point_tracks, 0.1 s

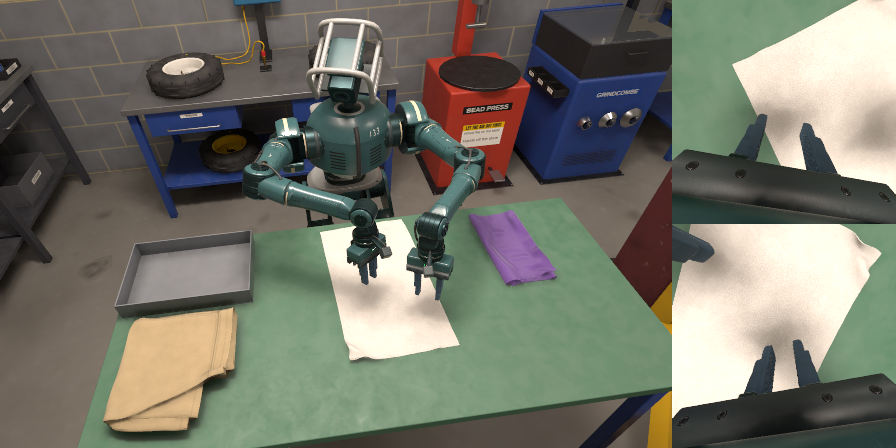R 92 146 1165, 10 83 54, -69 45 -56, 24. L 248 184 1122, 6 86 51, -88 -19 43, 44. Base. Camera 1823, -5 -73 -69
0: (365.2, 240.7, 1.099)
1: (373.1, 271.3, 1.177)
2: (362.8, 279.6, 1.152)
10: (429.3, 254.8, 1.061)
11: (415.5, 288.2, 1.136)
12: (438.7, 294.3, 1.109)
base: (0.000, 0.000, 0.000)

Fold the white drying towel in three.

0: (362.9, 249.2, 1.083)
1: (372.9, 281.9, 1.152)
2: (360.8, 289.4, 1.131)
10: (433.6, 258.4, 1.056)
11: (419.4, 294.5, 1.122)
12: (443.6, 298.4, 1.101)
